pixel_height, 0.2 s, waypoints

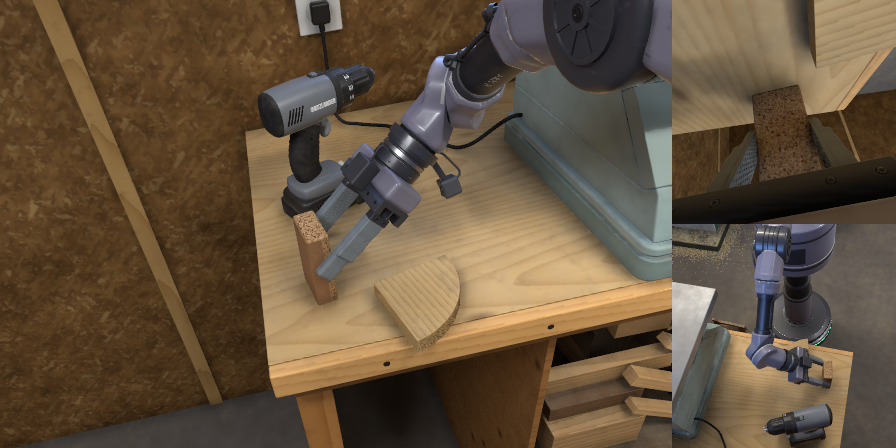R -72 446 527, -71 65 -26, 35 0 -94, 61. Camera 508, -7 60 79, 99 11 0

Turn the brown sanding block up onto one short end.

R319252062501500498549
